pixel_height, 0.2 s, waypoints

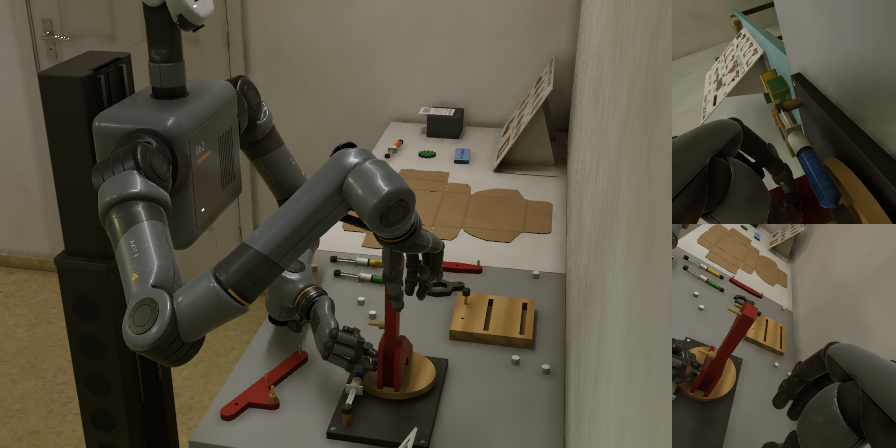R 96 605 1104, 0 100 0, 56 0 83, 30, tips 17 23 123, 26 70 125, 6 70 124, -13 40 67. L 51 828 1277, 91 35 -21, 22 0 98, 2, tips 17 -33 123, 25 -59 124, 6 -45 63, -14 -43 56. Base. Camera 907, -1 41 91, 100 1 0

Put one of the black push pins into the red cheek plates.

R406294302t500500500i500500500r500500500 L371358079500500500498i500500500m500500500r500500500 B500500500
